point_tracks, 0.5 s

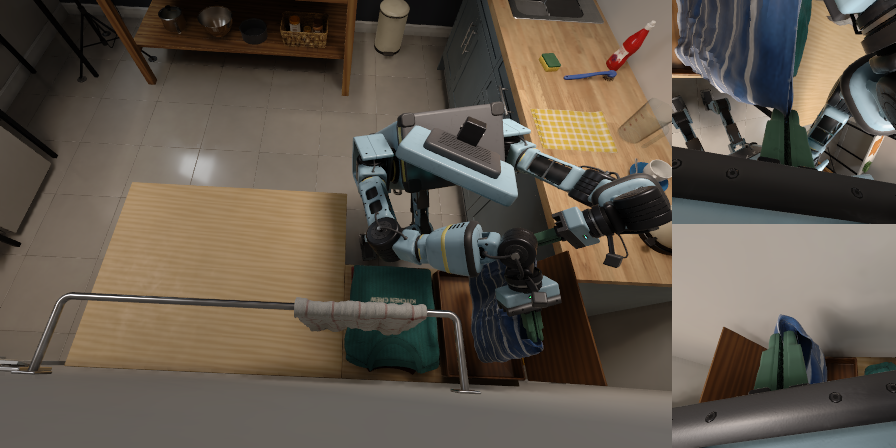R 440 245 686, 29 94 18, -96 28 7, 2. L 465 45 746, -65 36 67, -76 -37 -53, 3. Base. Camera 1131, 4 -42 -91
0: (524.1, 284.9, 0.664)
1: (538.9, 332.4, 0.685)
2: (528.8, 335.1, 0.686)
10: (587.7, 223.8, 0.665)
11: (526.2, 240.2, 0.740)
12: (530.2, 243.3, 0.752)
base: (0.000, 0.000, 0.000)

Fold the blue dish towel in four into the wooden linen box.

0: (511.6, 288.4, 0.686)
1: (522.0, 336.6, 0.705)
2: (513.3, 338.3, 0.706)
10: (566.6, 223.7, 0.670)
11: (512.3, 244.3, 0.755)
12: (517.4, 246.6, 0.763)
